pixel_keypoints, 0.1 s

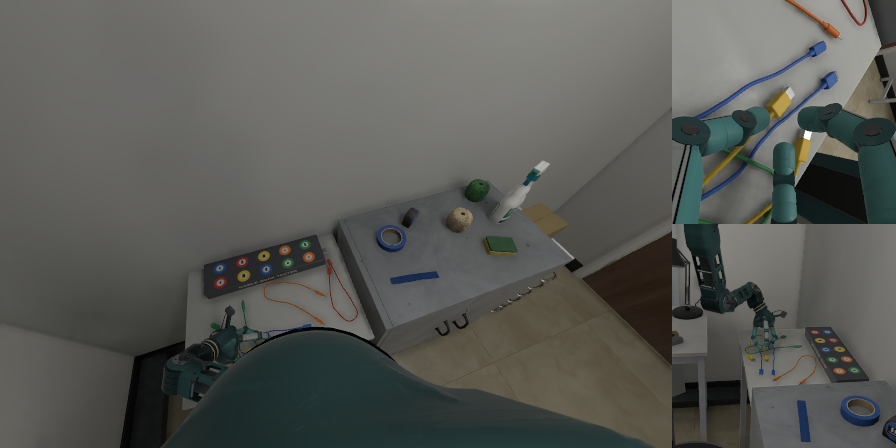R -227 366 741, 71 23 67, 58 35 -74, 26, tips 0 -22 152, 18 11 152, -18 11 152. Base. Camera 860, 0 -61 -79

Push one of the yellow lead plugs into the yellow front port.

R394677512428662515434681506t500500500i500500500m500500500 B500500500
